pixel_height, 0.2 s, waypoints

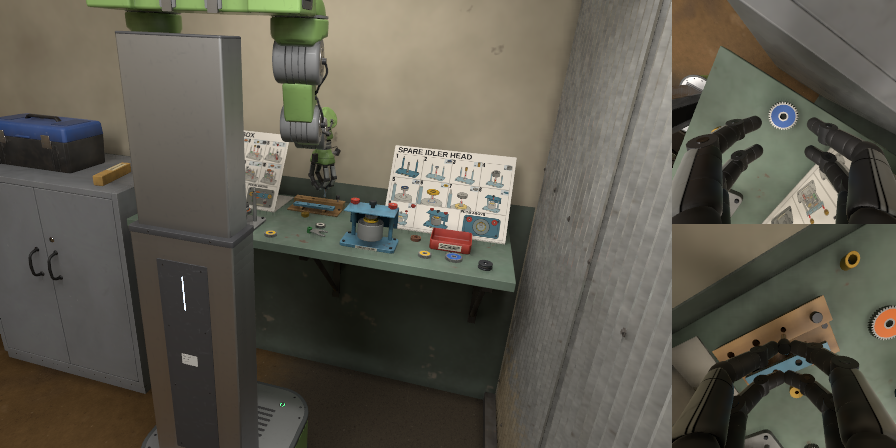R -31 536 1705, 0 100 1, 75 1 -67, 10, tips 18 -12 146, 18 13 146, -18 6 143, -18 -6 143. L -626 536 1650, 0 100 0, -24 0 97, 50, tips 18 33 146, 18 -33 146, -18 -32 146, -18 33 146. Base. Camera 626, 2 37 93, 100 -4 0

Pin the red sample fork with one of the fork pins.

R305183117499499500490t500511495i500483492m500493496r500507496 L160183090500501500501t500500500i500500500m500499500r500500500 B500500500
